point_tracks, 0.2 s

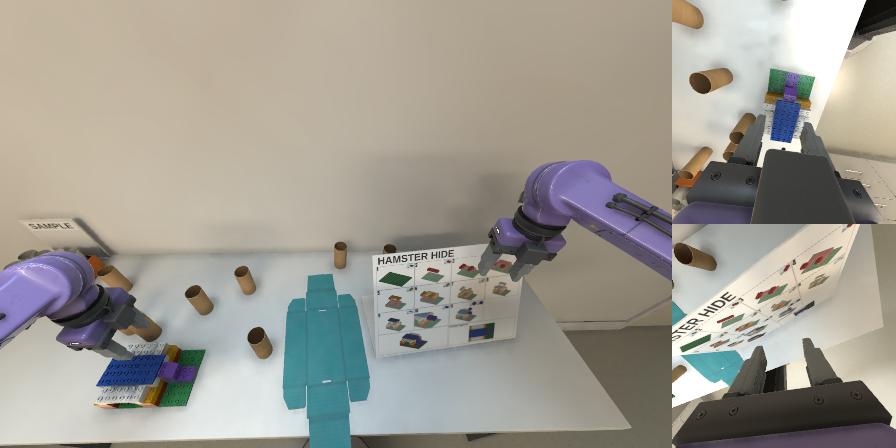R 346 98 496, 0 74 68, 97 15 -17, 51. L -422 238 484, 0 73 68, 3 68 -73, 51. Base. Camera 716, 0 -74 -68
0: (530.3, 228.7, 0.414)
1: (480.1, 266.3, 0.502)
2: (517.0, 272.6, 0.490)
10: (90.1, 310.1, 0.403)
11: (120.1, 356.9, 0.458)
12: (141.1, 320.9, 0.510)
base: (0.000, 0.000, 0.000)

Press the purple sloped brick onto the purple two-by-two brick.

done
